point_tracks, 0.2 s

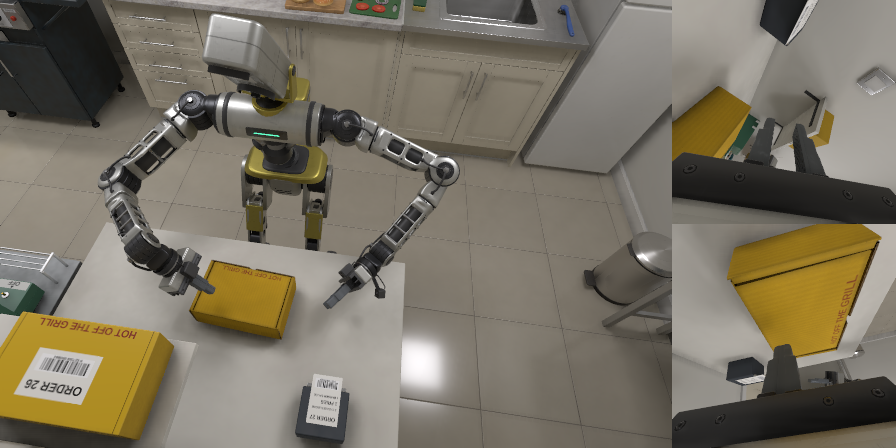R -337 173 1021, 53 57 63, 20 -81 56, 0. L -16 213 1032, -71 61 -36, 25 -26 -93, 24. Base. Camera 1118, 4 -56 -83
0: (172.3, 265.7, 0.945)
1: (206.8, 291.7, 1.015)
2: (209.7, 284.9, 1.027)
10: (359.5, 272.9, 1.075)
11: (330.9, 301.7, 1.011)
12: (327.1, 302.8, 1.053)
base: (0.000, 0.000, 0.000)

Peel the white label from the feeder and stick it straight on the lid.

0: (172.2, 265.8, 0.946)
1: (206.7, 291.7, 1.016)
2: (209.6, 284.9, 1.027)
10: (365.1, 288.2, 1.041)
11: (337.6, 319.6, 0.971)
12: (334.7, 322.8, 1.014)
